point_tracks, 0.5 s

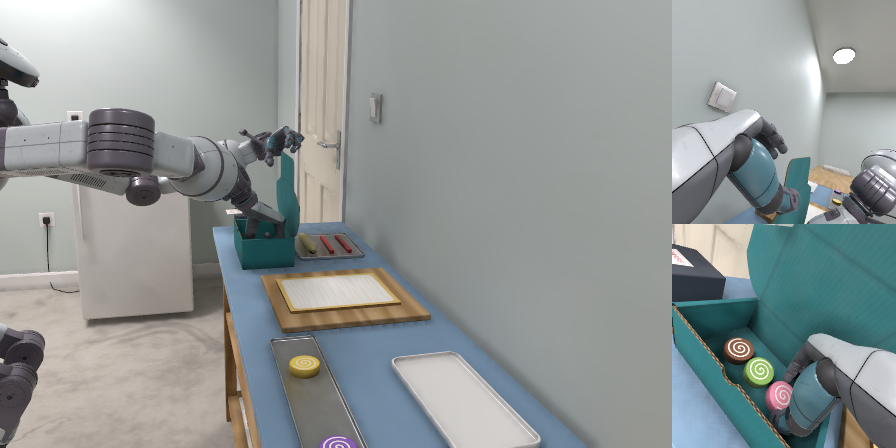R -197 82 1594, -3 96 26, 82 -13 55, 32, tips 21 21 153, 22 93 155, 9 54 91. L -172 -216 1717, 2 60 -80, -74 55 38, 63, tips 21 -16 153, 30 -99 155, 6 -100 154. Base. Camera 531, 3 -97 -26
0: (265.8, 210.9, 1.562)
1: (257.8, 253.1, 1.579)
2: (274.2, 250.2, 1.608)
3: (0.021, 0.021, 0.153)
4: (0.022, 0.093, 0.155)
5: (0.009, 0.054, 0.091)
10: (281.3, 134.5, 1.813)
11: (269.8, 160.7, 1.733)
12: (288.8, 144.7, 1.701)
13: (0.021, -0.016, 0.153)
14: (0.030, -0.099, 0.155)
15: (0.006, -0.100, 0.154)
base: (0.000, 0.000, 0.000)

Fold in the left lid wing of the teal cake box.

0: (265.6, 210.2, 1.562)
1: (255.6, 252.7, 1.576)
2: (275.9, 249.2, 1.612)
3: (0.021, 0.012, 0.153)
4: (0.021, 0.103, 0.155)
10: (285.9, 144.2, 1.785)
11: (274.5, 171.5, 1.705)
12: (294.1, 155.3, 1.673)
14: (0.030, -0.100, 0.155)
